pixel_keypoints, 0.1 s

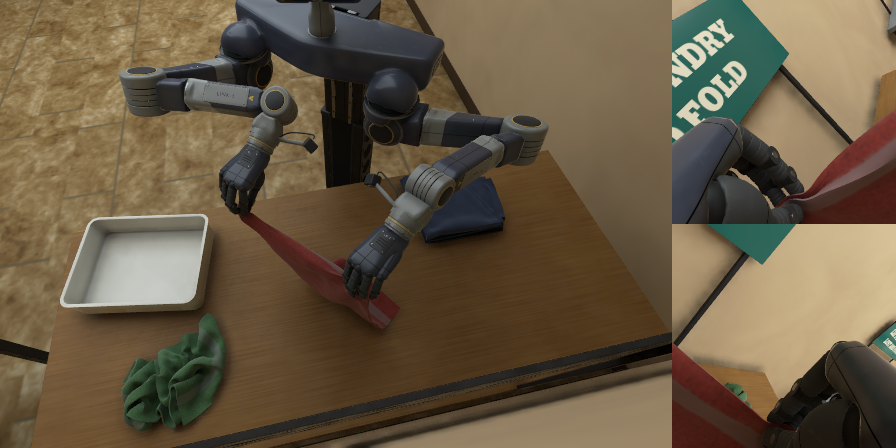R -204 -32 795, -24 75 61, -43 48 -76, 1, tips 15 36 125, 19 52 126, 3 53 125, -13 47 121, -28 49 109. L 37 120 704, -23 75 62, 66 -35 67, 2, tips 14 -37 124, 23 -54 126, 4 -54 126, -13 -47 122, -28 -49 109. Base. Camera 1079, -1 -50 -86

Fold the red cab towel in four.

R413407498410474495406478501t502526490i501485494m501493496r500500500l500500500 L535522498520586495515591501t503477491i497514494m500509496r500500500l500499500 B500500500
